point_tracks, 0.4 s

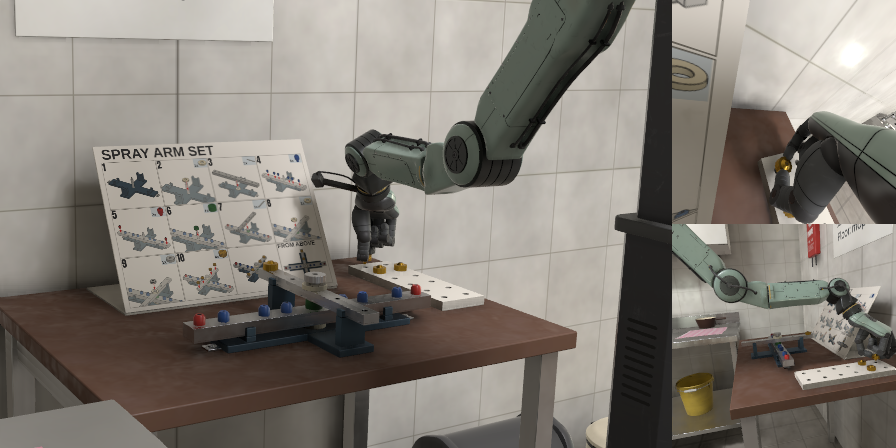R 62 74 2024, -3 98 19, 24 -18 96, 8, tips 23 37 128, 24 75 130, 8 53 77, -14 50 69. Base. Camera 487, 3 -98 -19
0: (368.7, 200.5, 2.001)
1: (364.8, 261.7, 2.010)
2: (367.8, 258.7, 2.037)
3: (0.023, 0.037, 0.128)
4: (0.024, 0.075, 0.130)
5: (0.008, 0.053, 0.077)
6: (-0.014, 0.050, 0.069)
base: (0.000, 0.000, 0.000)

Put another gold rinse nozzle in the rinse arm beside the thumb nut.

0: (366.6, 193.3, 1.961)
1: (364.2, 255.3, 1.974)
2: (364.3, 253.1, 1.994)
3: (0.023, 0.046, 0.125)
4: (0.026, 0.065, 0.126)
5: (0.008, 0.054, 0.076)
6: (-0.014, 0.051, 0.067)
